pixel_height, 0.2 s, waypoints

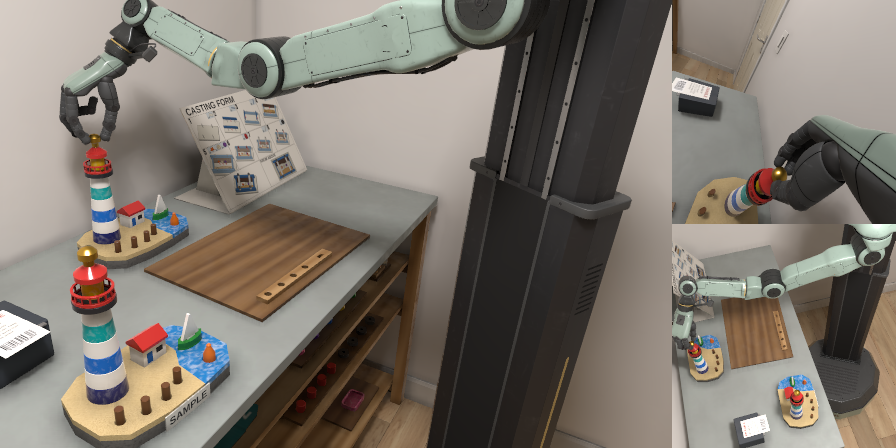R -484 357 1123, 0 100 0, -89 0 -46, 19, tips 19 36 149, 31 75 150, 8 74 151, -13 48 80. Base. Camera 634, 3 43 90, 100 -6 0

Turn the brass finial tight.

R093133276500523500483t502517494i498491496m500491495r500500497 B500500500
